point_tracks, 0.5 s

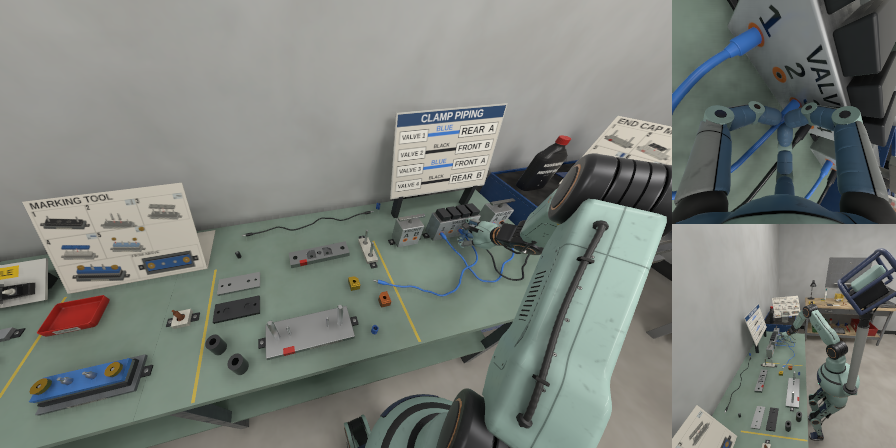R 487 39 853, -15 1 99, 76 -64 12, 6, tips 0 -12 133, 8 5 131, -9 7 132. Base. Head -15 45. Camera 673, 0 -71 -71
0: (488.9, 234.6, 0.735)
1: (460.4, 235.5, 0.852)
2: (465.2, 231.1, 0.855)
3: (0.000, -0.012, 0.133)
4: (0.008, 0.005, 0.131)
5: (-0.009, 0.007, 0.132)
base: (0.000, 0.000, 0.000)
head: (-0.260, 0.785)

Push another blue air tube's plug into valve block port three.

0: (489.3, 234.8, 0.734)
1: (459.1, 237.1, 0.850)
2: (466.9, 229.7, 0.855)
3: (0.000, -0.018, 0.132)
4: (0.015, 0.009, 0.133)
5: (-0.020, 0.011, 0.133)
